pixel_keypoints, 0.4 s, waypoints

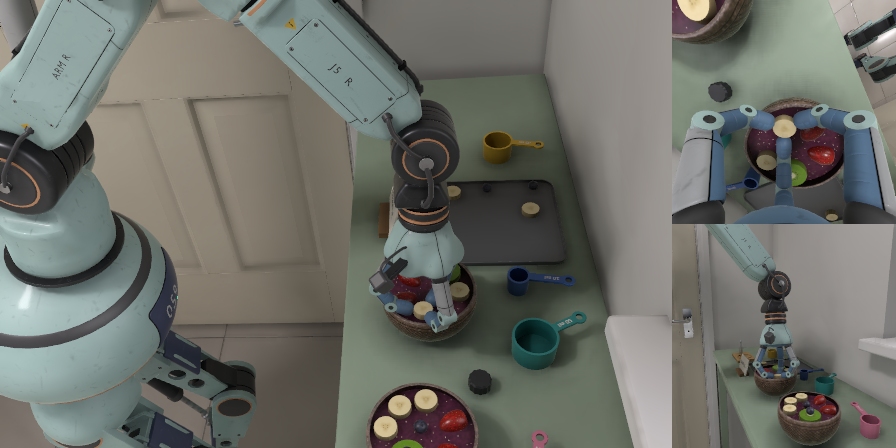R 114 116 894, 7 81 58, -37 -51 77, 24, tips 0 -20 131, 18 10 132, -17 10 132. Camera 1641, -11 -70 -70

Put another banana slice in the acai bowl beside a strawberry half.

R587518498596646496578612500t500498501i500500500m498501500
